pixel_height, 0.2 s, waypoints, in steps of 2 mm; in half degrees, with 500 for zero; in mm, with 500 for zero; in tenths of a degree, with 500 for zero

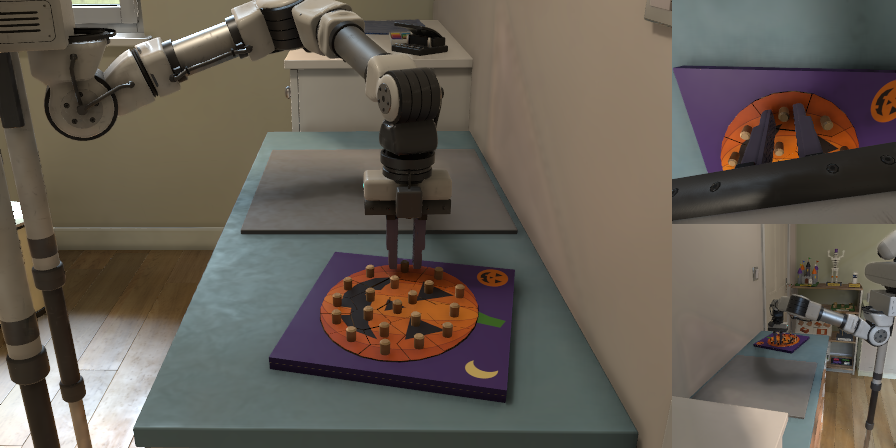R 89 411 868, 0 100 0, 100 0 -1, 22. Base. Camera 1229, 0 38 92, 100 1 0

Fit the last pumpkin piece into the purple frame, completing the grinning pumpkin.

R401238423500501501500 B499500500
